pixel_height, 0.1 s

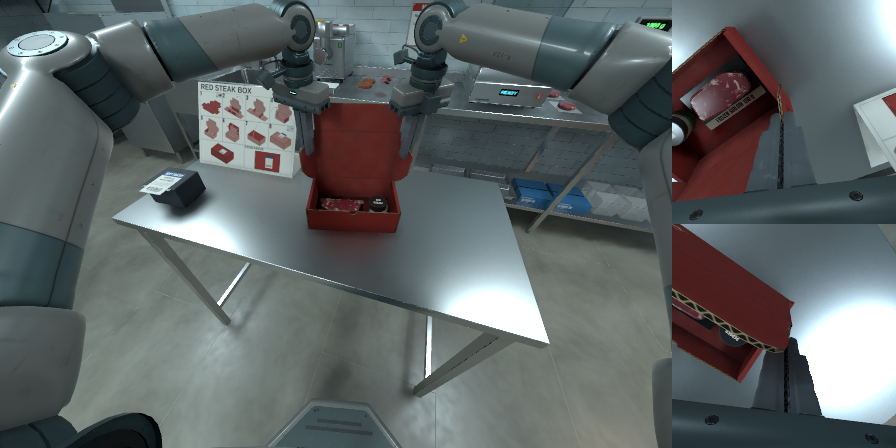R 187 290 561, 1 99 12, 92 -5 38, 2. L -79 289 581, 1 99 13, -86 -6 51, 2. Base. Head 4 45. Camera 486, 0 71 71, 100 0 0

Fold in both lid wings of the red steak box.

R402152197500525503498 L309149196499476497498 B500500500
